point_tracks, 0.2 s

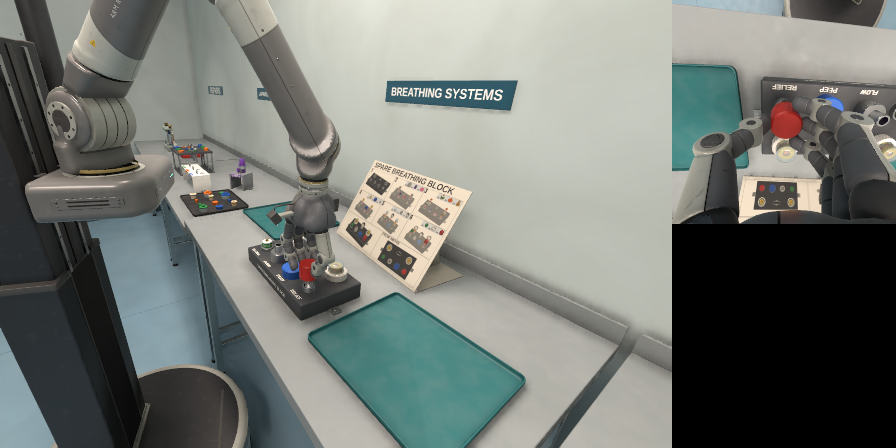R -60 89 717, -8 89 44, -58 -40 71, 37, tips 0 -28 175, 30 19 176, 0 32 179, -30 19 176. Base. Camera 487, 4 -92 -39
0: (311.1, 214.6, 0.665)
1: (315.4, 268.1, 0.697)
2: (302.4, 256.0, 0.738)
3: (0.000, -0.028, 0.175)
4: (0.030, 0.019, 0.176)
5: (0.000, 0.032, 0.179)
6: (-0.030, 0.019, 0.176)
base: (0.000, 0.000, 0.000)

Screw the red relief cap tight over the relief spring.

0: (311.8, 218.4, 0.667)
1: (313.8, 269.8, 0.705)
2: (304.2, 260.6, 0.735)
3: (0.000, -0.017, 0.172)
5: (0.000, 0.016, 0.174)
